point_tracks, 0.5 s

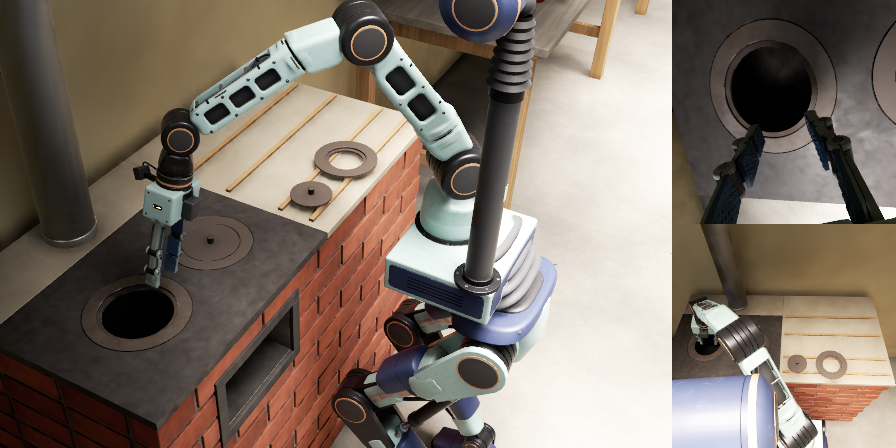R -324 83 1555, -21 86 47, 36 -38 85, 51. Base. Camera 1923, 1 -79 -62
0: (168.9, 212.0, 1.498)
1: (151.3, 275.7, 1.524)
2: (171.7, 259.4, 1.585)
base: (0.000, 0.000, 0.000)

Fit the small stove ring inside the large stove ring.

0: (211.5, 176.1, 1.563)
1: (198.0, 237.5, 1.598)
2: (217.4, 221.3, 1.655)
